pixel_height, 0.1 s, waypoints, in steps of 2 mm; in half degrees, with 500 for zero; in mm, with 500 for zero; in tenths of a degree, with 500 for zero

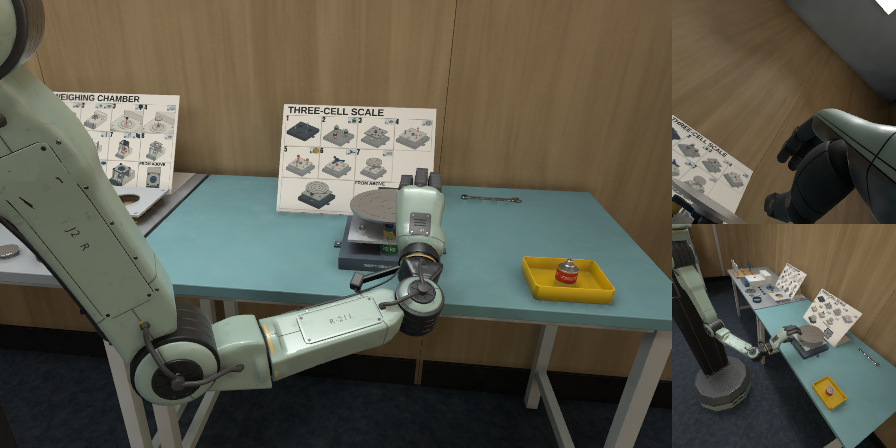R 145 368 847, 16 28 95, 5 -96 28, 46, tips 19 24 149, 27 89 150, 5 89 150, -16 89 145. Base. Camera 1405, 0 44 90, 100 0 0

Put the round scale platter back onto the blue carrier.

R412187537501500501527t501485500i500514500m500515500r500515500 B500500500
